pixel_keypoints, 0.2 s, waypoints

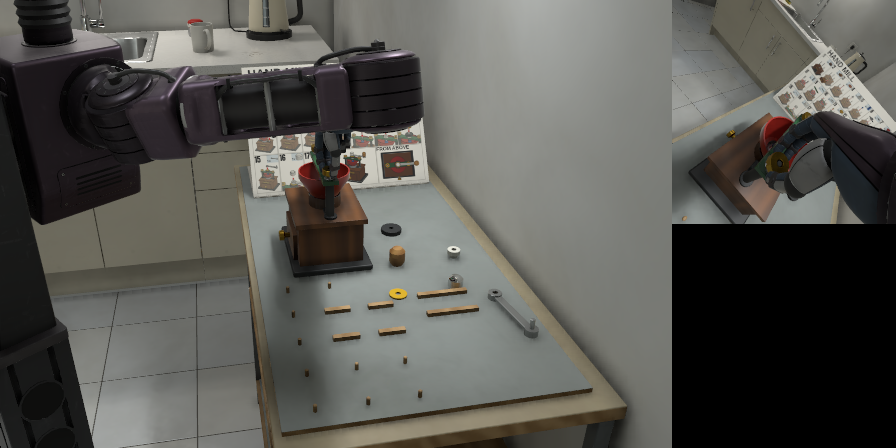R -11 -98 1152, 0 89 45, -37 -42 83, 20, tips 13 22 104, 20 55 105, 5 55 105, -9 34 54, -18 33 49. Base. Camera 656, 0 -89 -46

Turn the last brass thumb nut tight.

R492316500490420505495412495t501515496i499491497m499491497r500500497l501500498 B500500500
